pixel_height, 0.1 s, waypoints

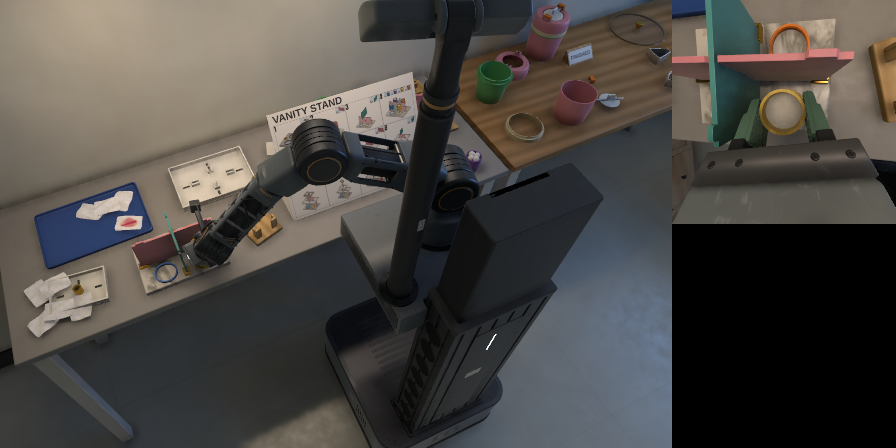R -323 1149 753, -39 79 47, 81 5 59, 45. Base. Camera 1219, 1 81 59, 100 -1 0

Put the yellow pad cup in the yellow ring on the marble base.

R200249064500500500493 B500500500
